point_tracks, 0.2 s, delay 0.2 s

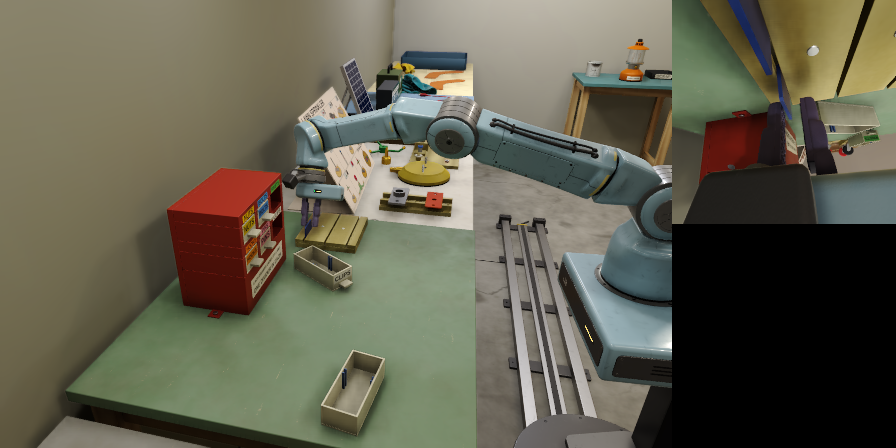R -67 -7 1137, -9 100 4, 97 10 -22, 14. Base. Camera 552, -1 -89 -45
0: (310.6, 168.0, 1.133)
1: (299.0, 219.2, 1.141)
2: (313.1, 220.6, 1.134)
base: (0.000, 0.000, 0.000)

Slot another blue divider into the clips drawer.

0: (311.1, 170.8, 1.136)
1: (302.3, 222.1, 1.143)
2: (310.9, 222.9, 1.138)
